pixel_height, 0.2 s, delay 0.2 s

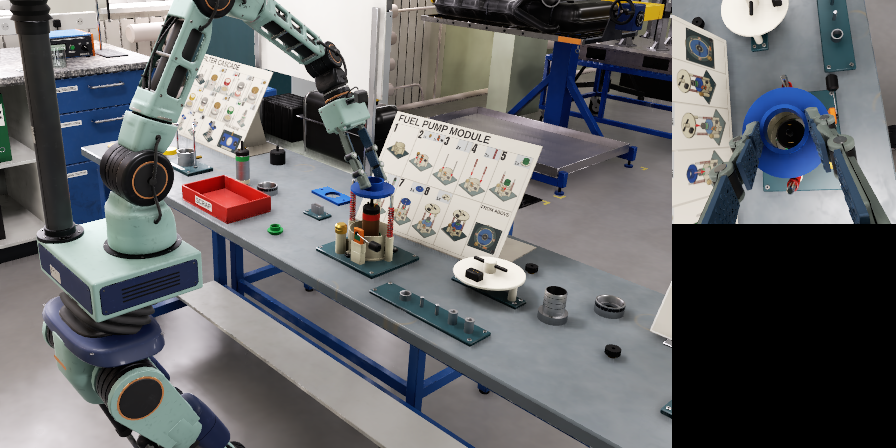R 92 532 1534, 41 85 -33, -62 0 -78, 48. Base. Camera 725, 1 39 92, 100 -2 0

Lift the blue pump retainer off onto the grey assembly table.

R370164220499500500491 B500500500
